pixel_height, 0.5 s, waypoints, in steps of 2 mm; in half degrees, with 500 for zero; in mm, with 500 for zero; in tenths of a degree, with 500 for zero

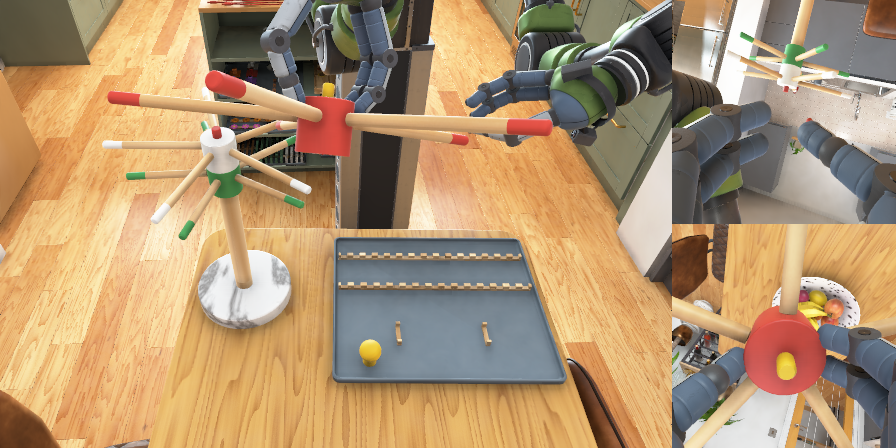R -8 250 427, -9 86 -50, 87 31 38, 42, tips 0 -30 145, 12 29 146, -12 29 146. L 186 359 573, -88 41 26, -21 16 -97, 18, tips 0 18 145, 12 -17 147, -12 -17 147. Base. Camera 1762, 0 69 72, 100 0 0

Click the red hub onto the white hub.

R357110745569493493485t500531488i500472491m500472490 L479115702500500500499t500500500i500500500m500500500
